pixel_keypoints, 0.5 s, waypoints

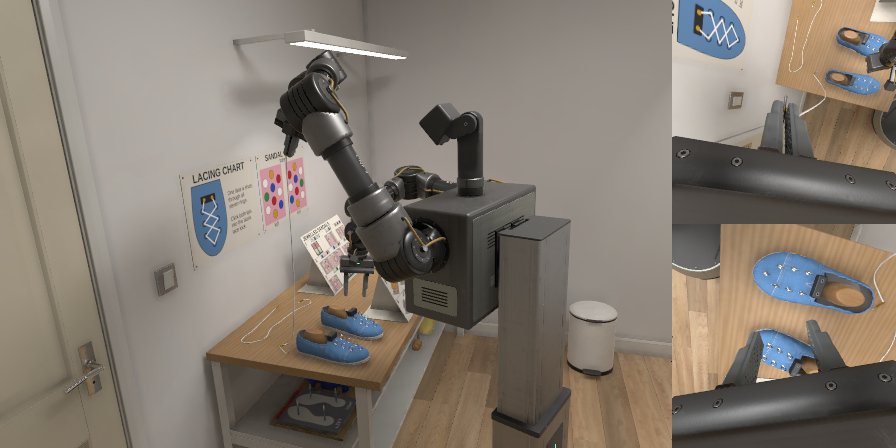R 64 228 1613, -5 98 20, -100 -4 -5, 50. L -135 -210 1398, -27 71 65, 83 51 -21, 5. Base. Camera 852, -7 -96 -25

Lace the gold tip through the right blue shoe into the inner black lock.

R520548500 L468406541470467515465464516 B500500501
